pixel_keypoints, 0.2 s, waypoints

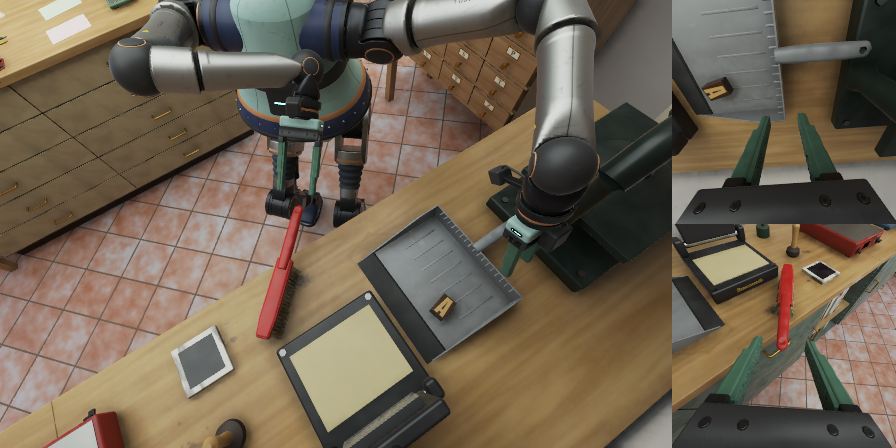R -83 -78 659, -11 96 24, -97 -16 17, 58. L 319 68 552, 21 60 77, 84 -51 17, 36. Camera 673, -9 -42 -90

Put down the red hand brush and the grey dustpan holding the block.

R465330472478426474442419474 L705480451695534460671560460
